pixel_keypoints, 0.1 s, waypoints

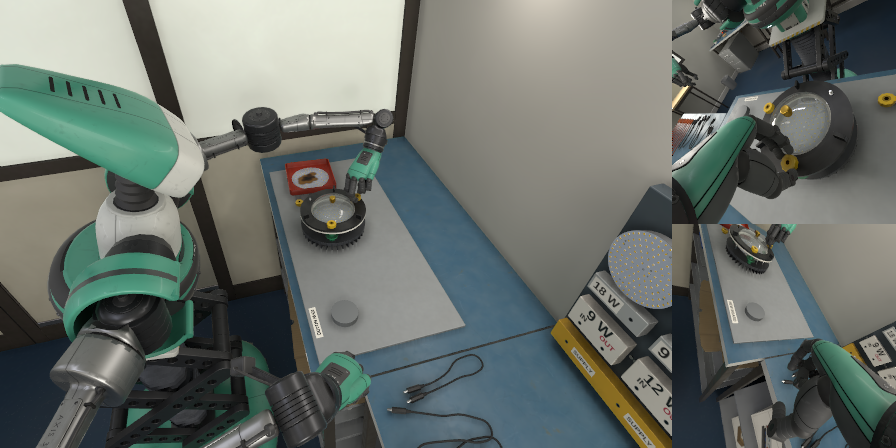R -3 290 650, 2 74 67, 50 -59 64, 30, tips 16 16 107, 16 78 107, 6 43 74, -10 40 66, -21 39 60. L 61 -90 1141, 1 74 68, 55 -57 61, 20, tips 16 -30 124, 24 -64 125, 6 -67 125, -10 -43 56, -22 -42 51. Base. Camera 1605, -1 -74 -67

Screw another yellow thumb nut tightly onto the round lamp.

R495702501488777498505736503t500499501i500500501m500501499l500500500 L521400497516445503523459493t500506500i499494500m500496500r500501501l501500500 B500500500
